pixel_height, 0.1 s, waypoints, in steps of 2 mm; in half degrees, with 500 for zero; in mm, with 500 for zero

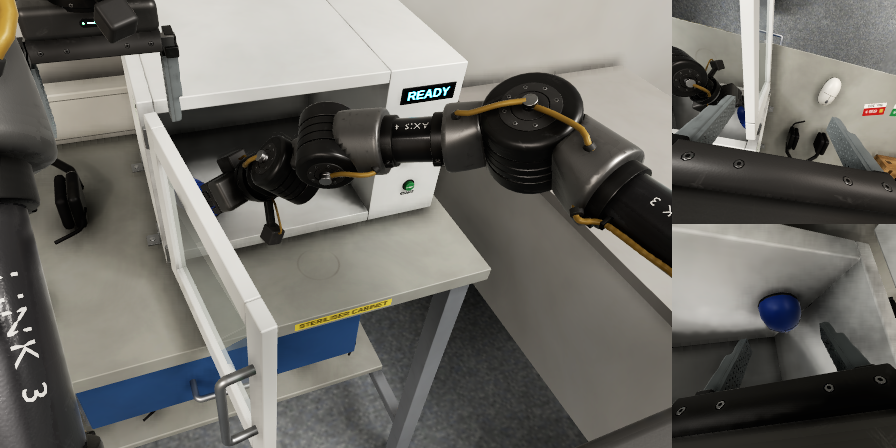R -152 576 678, -60 62 51, -65 0 -76, 82. L -202 319 482, 0 100 0, -93 0 -37, 110. Camera 1450, 5 68 73, 100 -8 0

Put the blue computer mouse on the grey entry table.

R211189435500500500500 L112114566
